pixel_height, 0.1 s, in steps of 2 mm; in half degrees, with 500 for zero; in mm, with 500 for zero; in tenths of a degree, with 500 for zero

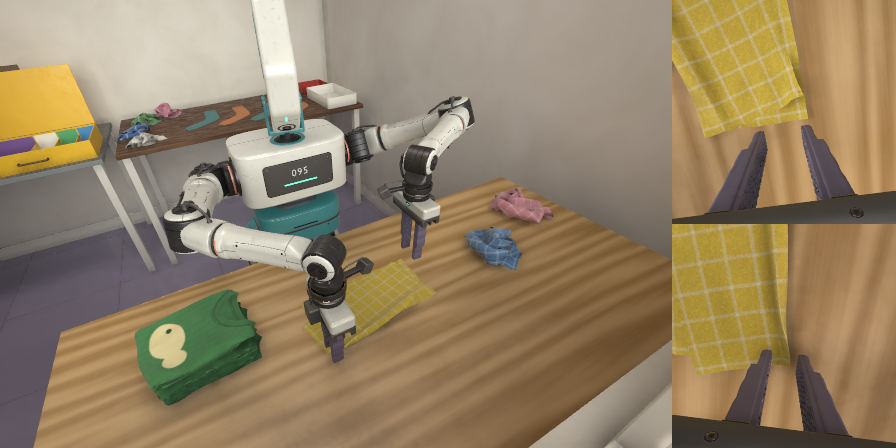R -42 622 408, 0 100 0, 41 0 -91, 29. L 168 582 674, 0 100 0, -41 0 91, 40. Base. Camera 1450, -3 59 81, 100 6 0

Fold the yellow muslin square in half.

R333345419500500500511 L409249432500501500500 B500500500
